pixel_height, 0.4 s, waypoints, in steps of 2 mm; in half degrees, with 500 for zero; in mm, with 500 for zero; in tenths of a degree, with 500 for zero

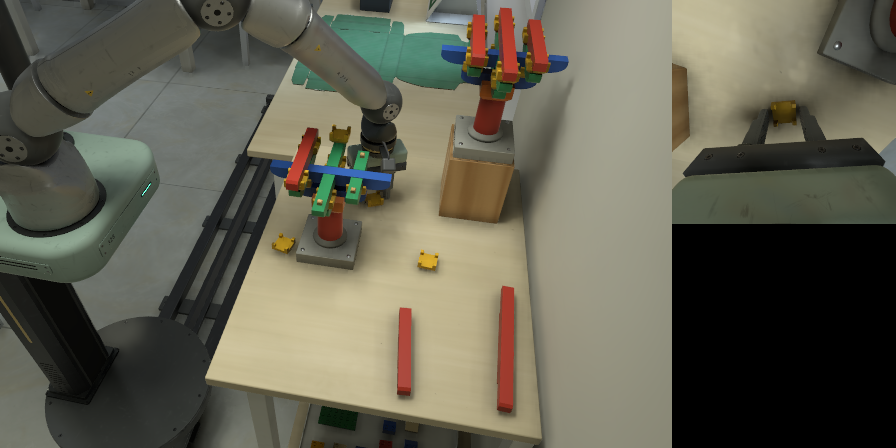R 87 751 851, 0 100 0, -97 0 -24, 44. Base. Camera 1524, 1 70 71, 100 -1 0

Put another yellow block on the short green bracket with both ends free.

R373196383 B500500500
